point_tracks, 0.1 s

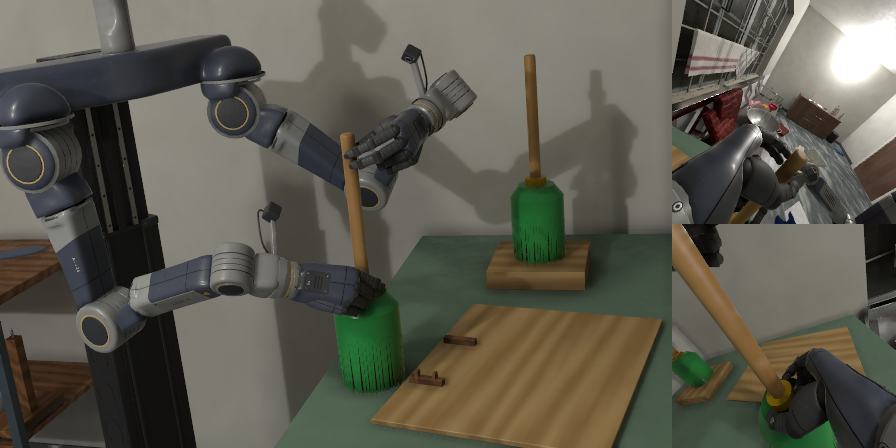R 44 105 1484, 51 22 83, 85 4 -53, 30, tips 17 16 124, 15 78 125, 6 44 74, -10 40 66, -21 39 60. L 27 -109 1426, -88 47 -1, -14 -26 95, 30, tips 15 -24 125, 24 -69 125, 6 -69 125, -10 -40 62, -22 -40 55. Base. Camera 1491, -11 -95 -28
0: (324.4, 273.5, 1.385)
1: (348.7, 285.1, 1.498)
2: (374.7, 287.3, 1.471)
3: (0.017, 0.016, 0.124)
4: (0.015, 0.078, 0.125)
5: (0.006, 0.044, 0.074)
6: (-0.010, 0.040, 0.066)
7: (-0.021, 0.039, 0.060)
10: (417.9, 119.8, 1.427)
11: (349.2, 151.8, 1.450)
12: (354.3, 157.6, 1.403)
13: (0.015, -0.024, 0.125)
14: (0.024, -0.069, 0.125)
15: (0.006, -0.069, 0.125)
16: (-0.010, -0.040, 0.062)
17: (-0.022, -0.040, 0.055)
base: (0.000, 0.000, 0.000)

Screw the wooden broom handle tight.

0: (326.3, 282.0, 1.389)
1: (349.2, 294.3, 1.503)
2: (375.4, 297.1, 1.476)
3: (0.000, 0.017, 0.122)
4: (0.011, 0.081, 0.125)
5: (0.006, 0.043, 0.074)
6: (-0.010, 0.039, 0.066)
10: (417.3, 119.4, 1.438)
11: (348.7, 152.1, 1.449)
12: (356.9, 157.6, 1.402)
16: (-0.010, -0.040, 0.064)
17: (-0.021, -0.039, 0.059)
